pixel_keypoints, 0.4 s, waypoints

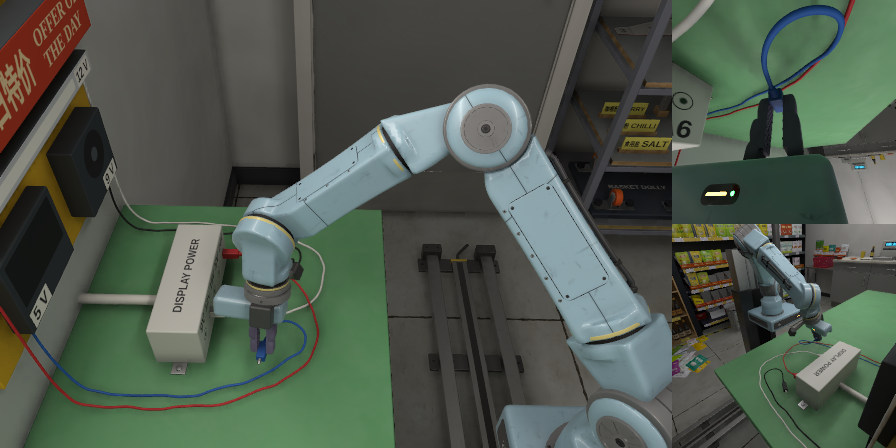R -107 186 900, -6 90 43, 99 12 -11, 12. Camera 821, 1 -72 -70

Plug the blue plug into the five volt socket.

R434550510420644513432651510
